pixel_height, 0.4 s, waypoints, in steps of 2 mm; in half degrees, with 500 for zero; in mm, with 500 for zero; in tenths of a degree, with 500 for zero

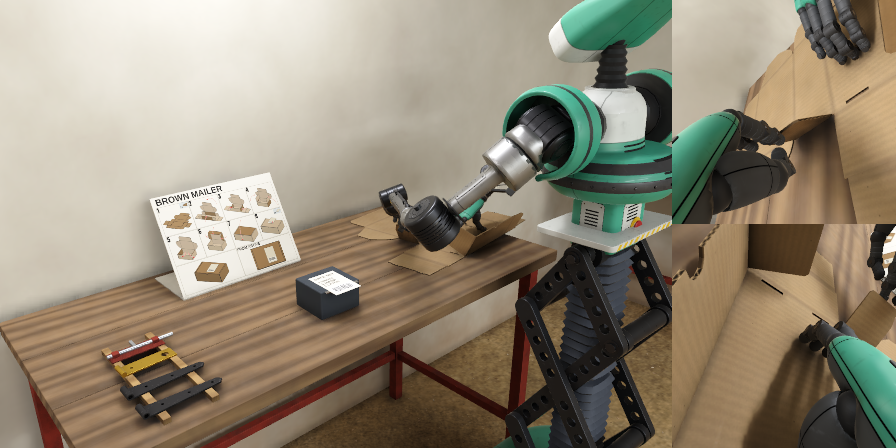R 404 713 1787, -4 100 0, -81 -3 -59, 96, tips 15 -37 105, 21 130 107, 4 131 108, -13 131 104, -31 125 83. L 165 646 1676, -18 94 30, -44 20 -88, 21, tips 22 -70 107, 20 -101 126, 4 -112 123, -12 -110 120, -28 -108 100. Base. Camera 1559, -1 34 94, 100 3 0

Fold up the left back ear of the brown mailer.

R468244412500501495500t505511507i500500500m501471510r500500500l500501501 L388237454474497502536t500535514i501488494m500490492r500490493l500490491 B500500500
